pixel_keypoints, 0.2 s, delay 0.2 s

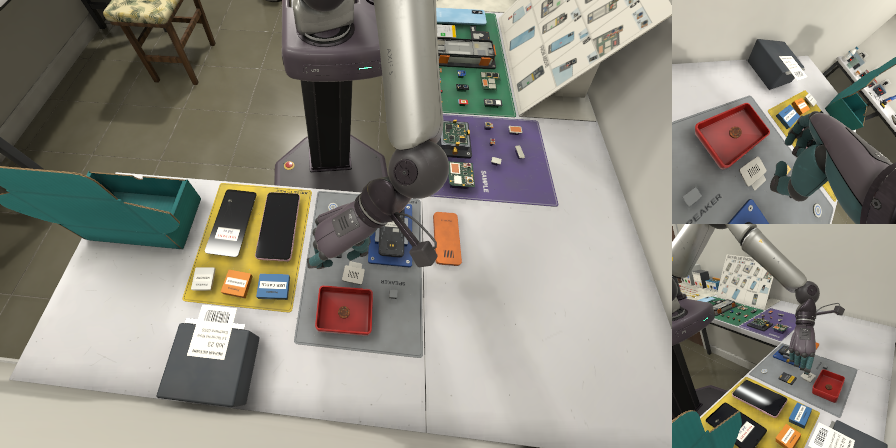R 7 68 578, 2 46 89, -95 27 -12, 14, tips 17 26 106, 17 68 107, 6 43 74, -10 40 66, -22 39 60. Base. Camera 609, -1 -46 -89

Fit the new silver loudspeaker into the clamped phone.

R497427605509479584489480591t500500500i500500500m500500499r500500500l500500500
